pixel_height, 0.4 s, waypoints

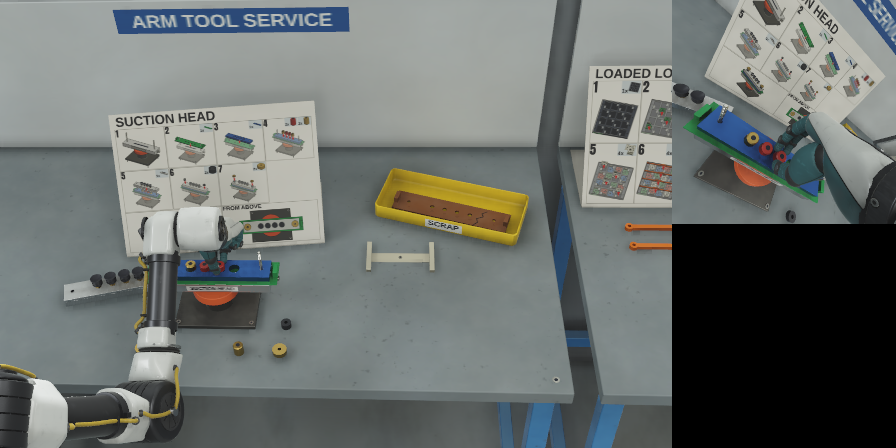R -288 1258 1178, 0 100 -1, 5 1 100, 12, tips 16 31 124, 24 57 125, 6 60 125, -10 43 56, -22 42 51. Base. Camera 1379, -3 70 71, 100 5 0

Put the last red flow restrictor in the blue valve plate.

R217260125500500500525t500489500i500516500m500512500r500499504l500498502 B500500500
